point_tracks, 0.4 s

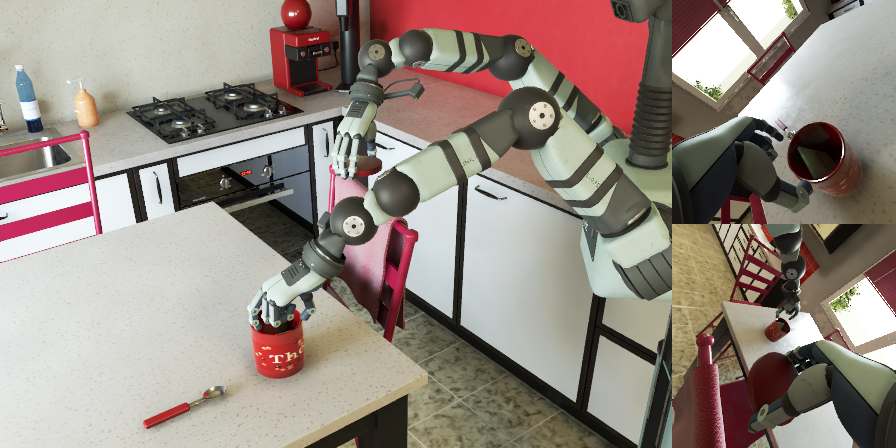R 47 -109 1251, 6 90 43, -51 39 -76, 79, tips 12 -8 104, 17 83 106, 3 84 106, -10 83 102. L -83 149 1031, -9 83 56, 91 -15 38, 42, tips 12 -2 100, 13 -77 100, 5 -37 62, -9 -34 55. Camera 1758, -4 -89 -46
0: (357.6, 101.0, 1.200)
1: (372.9, 156.0, 1.289)
2: (347.0, 173.3, 1.214)
3: (0.012, -0.008, 0.104)
4: (0.017, 0.083, 0.106)
5: (0.003, 0.084, 0.106)
6: (-0.010, 0.083, 0.102)
10: (284.5, 257.7, 0.964)
11: (299.4, 316.1, 1.043)
12: (260.9, 324.6, 1.019)
13: (0.012, -0.002, 0.100)
14: (0.013, -0.077, 0.100)
15: (0.005, -0.037, 0.062)
16: (-0.009, -0.034, 0.055)

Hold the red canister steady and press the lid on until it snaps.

0: (357.7, 101.0, 1.200)
1: (371.1, 157.2, 1.283)
2: (349.2, 171.9, 1.219)
3: (0.013, 0.009, 0.107)
4: (0.017, 0.071, 0.108)
5: (0.004, 0.079, 0.107)
10: (308.0, 299.3, 0.926)
11: (304.7, 326.4, 1.037)
12: (267.1, 337.1, 1.009)
14: (0.013, -0.076, 0.100)
